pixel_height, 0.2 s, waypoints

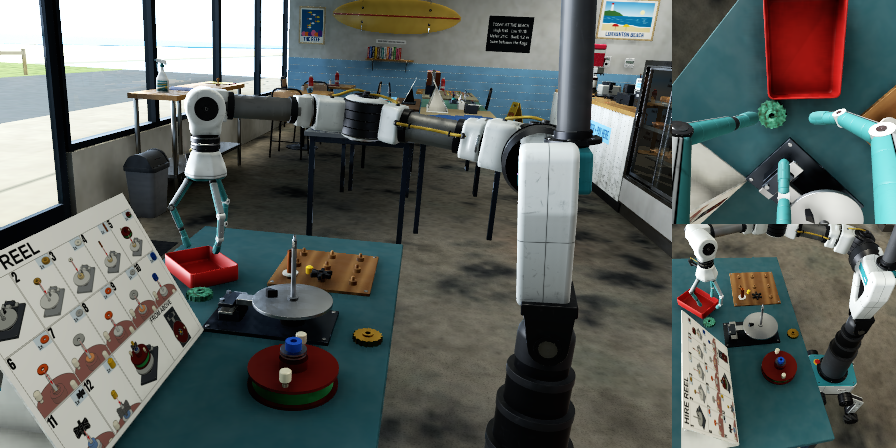R -259 420 1185, 0 100 0, 99 0 11, 68, tips 0 -41 199, 35 20 200, -35 20 200. Base. Camera 540, 1 29 96, 100 -5 0

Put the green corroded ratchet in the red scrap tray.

R200251102500518500501t500500500i500500500m500500500 B501500500
